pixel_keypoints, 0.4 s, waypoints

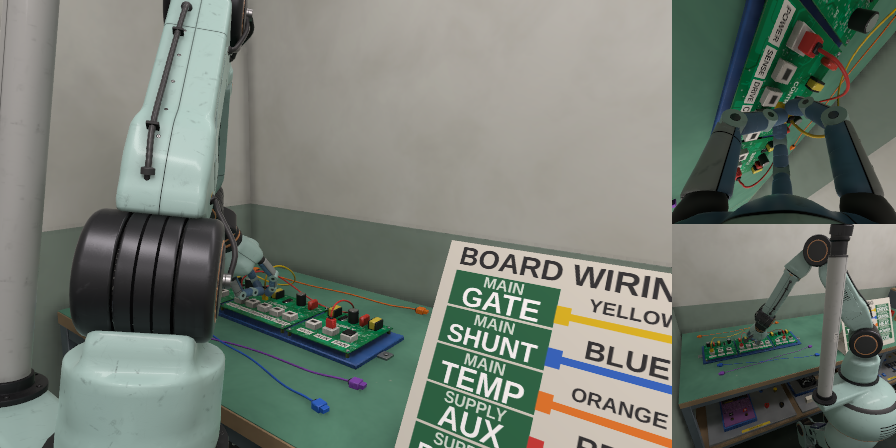R -158 141 1018, 32 70 63, 54 -69 49, 5, tips 0 -4 140, 13 2 145, -15 2 145. Base. Camera 401, 1 -98 -19

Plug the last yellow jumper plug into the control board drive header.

R399549498422607503428597499t500507496i475491484m526492484
